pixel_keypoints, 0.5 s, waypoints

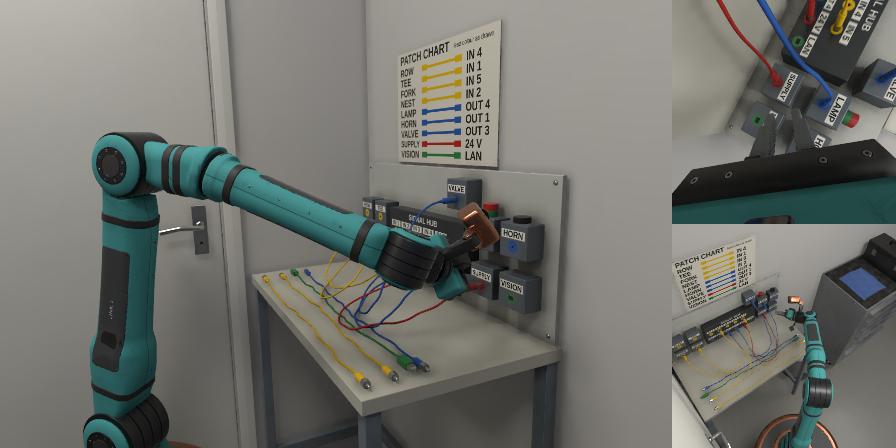R 258 94 912, 65 17 74, -27 -86 43, 22. Camera 406, -3 -98 -18

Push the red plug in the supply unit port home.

R608583578638603572631575570
